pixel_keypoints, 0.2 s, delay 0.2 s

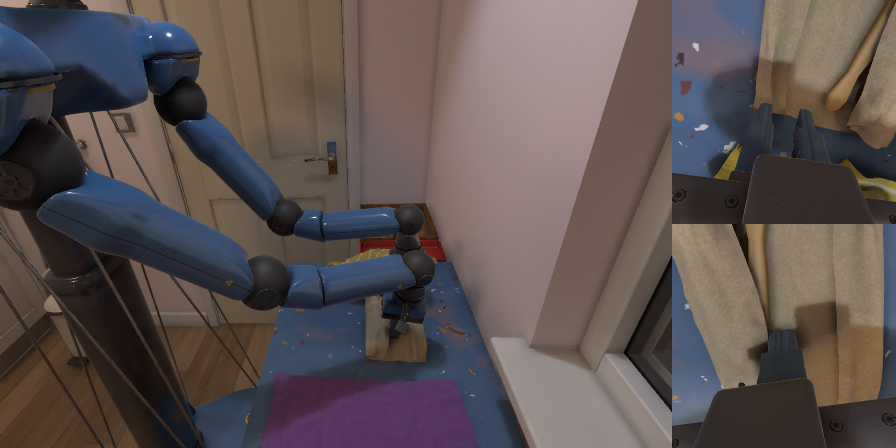R 146 268 875, -11 78 61, 99 15 0, 0. L 197 184 975, 7 87 49, -100 5 7, 22. Base. Camera 1504, -5 -87 -48

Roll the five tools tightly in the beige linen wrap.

R575608484557655485569657485 L570549505562603504577601504 B500500500
